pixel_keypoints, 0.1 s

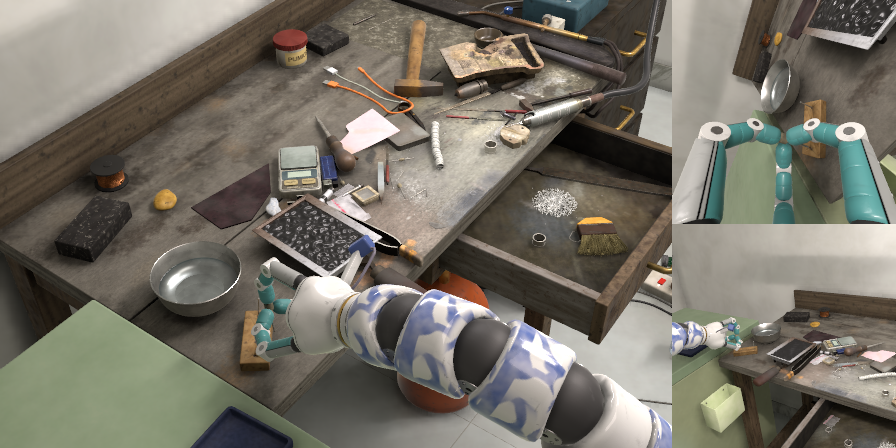R -83 98 1055, -66 -3 75, 33 89 32, 9, tips 0 -13 130, 10 6 129, -11 6 129. Camera 837, -5 -76 -65

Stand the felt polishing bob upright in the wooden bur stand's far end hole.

R495660506418613494423632495t500510493i484493487m515493489
